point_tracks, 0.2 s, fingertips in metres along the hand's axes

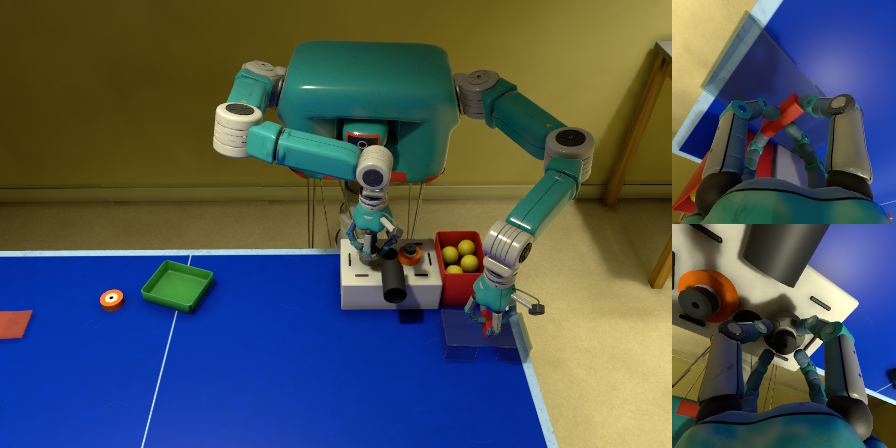R 78 51 1298, 0 76 65, -97 -16 20, 38, tips 0 -26 123, 26 0 123, 0 26 123, -26 0 123. L 309 199 1198, -1 76 65, -1 65 -76, 49, tips 0 29 122, 14 0 117, 0 -34 122, -9 0 114. Base. Camera 1773, 0 -76 -65
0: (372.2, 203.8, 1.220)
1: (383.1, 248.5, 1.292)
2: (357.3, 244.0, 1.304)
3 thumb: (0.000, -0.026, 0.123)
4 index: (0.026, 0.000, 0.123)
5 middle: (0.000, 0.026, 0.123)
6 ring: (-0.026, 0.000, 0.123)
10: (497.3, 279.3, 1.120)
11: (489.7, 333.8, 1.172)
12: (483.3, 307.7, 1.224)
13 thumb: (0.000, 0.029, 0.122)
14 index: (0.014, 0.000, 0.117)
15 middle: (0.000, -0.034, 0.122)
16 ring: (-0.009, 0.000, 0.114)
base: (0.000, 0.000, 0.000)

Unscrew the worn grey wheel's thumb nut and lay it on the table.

0: (371.9, 203.5, 1.220)
1: (380.0, 252.2, 1.283)
2: (359.6, 240.1, 1.313)
4 index: (0.026, 0.000, 0.124)
10: (497.3, 279.2, 1.120)
11: (489.0, 330.8, 1.177)
12: (483.9, 310.3, 1.218)
13 thumb: (-0.001, -0.004, 0.105)
14 index: (-0.008, -0.004, 0.102)
15 middle: (-0.004, 0.017, 0.082)
16 ring: (0.019, -0.001, 0.078)
base: (0.000, 0.000, 0.001)
